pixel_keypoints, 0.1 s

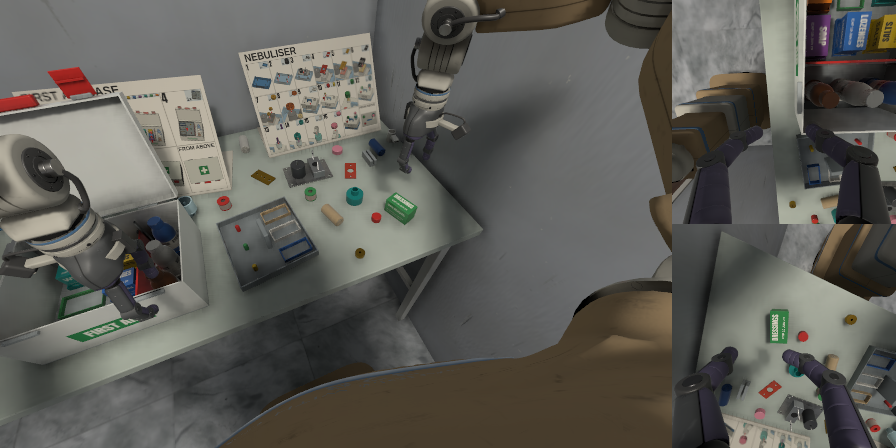R 167 -129 591, 0 61 79, -73 54 -41, 52, tips 0 -63 146, 0 6 145. L -293 103 416, 0 61 80, -39 -74 56, 49, tips 0 33 146, 0 -32 146. Base. Camera 566, 0 -61 -80

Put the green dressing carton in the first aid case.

R587342508583404509562427505t500512500i500515501 L259536500315571497315624503t500500500i500500500 B500500500
